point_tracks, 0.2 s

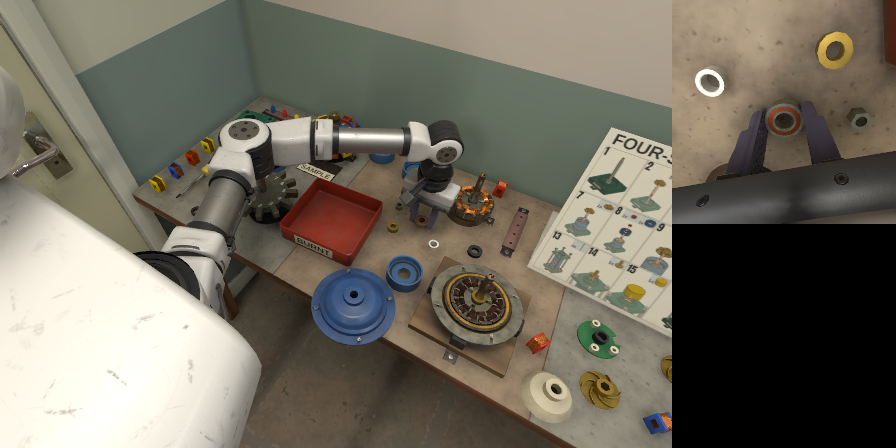R 201 -11 883, 0 64 77, -84 -42 34, 33. Base. Camera 1499, -1 -63 -77
0: (431.4, 181.4, 0.790)
1: (431.5, 223.2, 0.874)
2: (410.8, 213.8, 0.892)
base: (0.000, 0.000, 0.000)

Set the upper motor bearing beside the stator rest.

0: (430.6, 184.2, 0.796)
1: (424.4, 222.5, 0.886)
2: (416.5, 218.9, 0.893)
